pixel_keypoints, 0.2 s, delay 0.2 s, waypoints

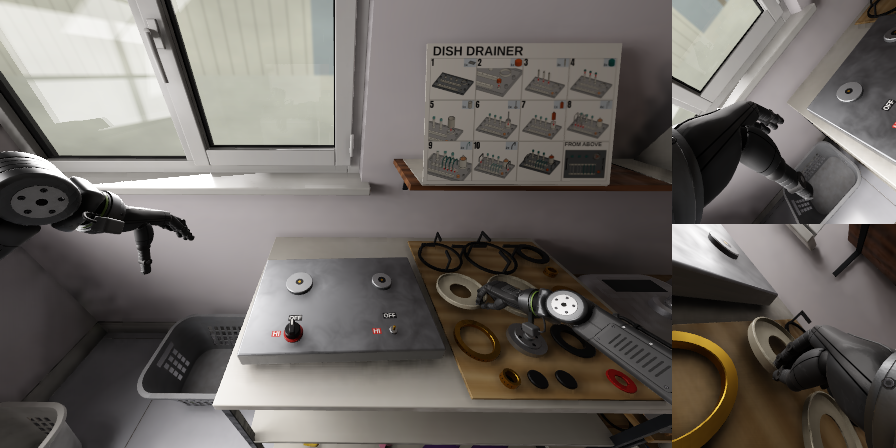R 416 228 637, -10 67 74, -40 -71 58, 0, tips 13 35 104, 20 43 105, 6 44 106, -8 33 50, -18 33 45. L -327 53 438, 0 83 56, -23 54 -81, 81, tips 13 10 103, 18 -89 104, 3 -90 105, -11 -90 102, -24 -88 86. Base. Camera 1376, 0 -83 -56

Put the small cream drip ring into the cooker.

R681561439653602447647592448t506537474i494480488m497479486r500501499l500501498 L303457501310566501353516501 B500501500
